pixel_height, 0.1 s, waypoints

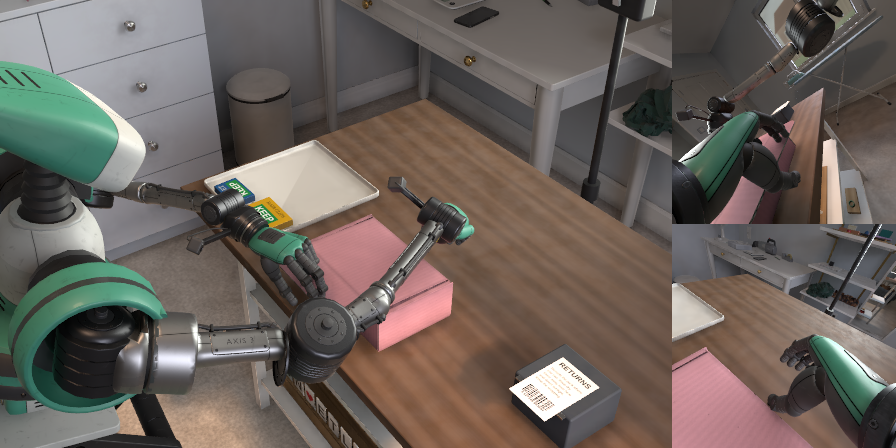R 146 971 1218, -28 91 31, 62 -7 78, 54, tips 15 13 124, 21 82 125, 4 82 125, -12 82 122, -27 85 110. L -86 964 1063, 44 82 -35, -65 57 51, 55, tips 15 -11 124, 23 -82 125, 6 -82 125, -10 -40 66, -21 -39 59. Base. Camera 1042, -2 60 80, 100 3 0

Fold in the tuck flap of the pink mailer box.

R428240071500500500503t500497500i500500500m500500500r500500500l500500500 L305302061500500500501t500500500i500500500m500500500r500500500l500500500 B500499500
